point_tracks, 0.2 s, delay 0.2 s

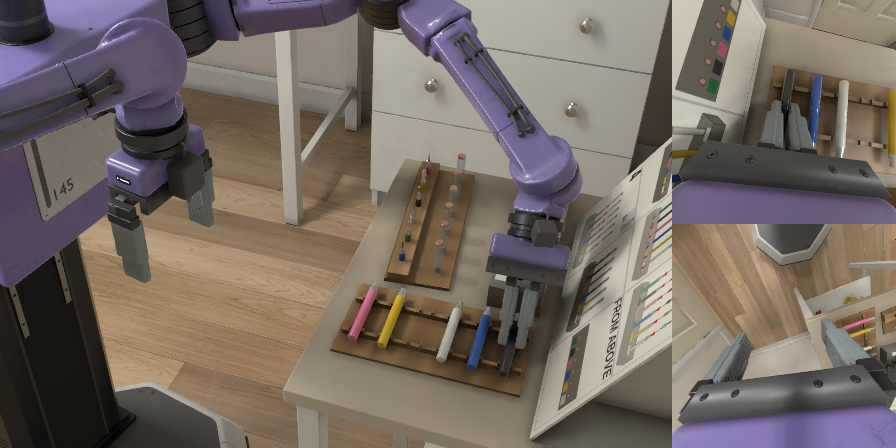R -174 16 969, 1 78 63, 52 -54 66, 94. L 221 140 1150, -20 98 0, -95 -19 25, 10. Base. Camera 856, -1 -78 -63
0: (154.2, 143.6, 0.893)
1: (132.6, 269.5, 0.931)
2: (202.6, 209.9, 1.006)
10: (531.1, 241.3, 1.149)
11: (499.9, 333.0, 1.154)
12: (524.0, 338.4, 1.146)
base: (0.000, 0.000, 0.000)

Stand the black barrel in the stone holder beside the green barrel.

0: (154.1, 143.6, 0.893)
1: (132.6, 269.6, 0.931)
2: (202.5, 210.0, 1.006)
10: (533.7, 213.7, 1.130)
11: (508.0, 307.3, 1.144)
12: (523.9, 310.8, 1.138)
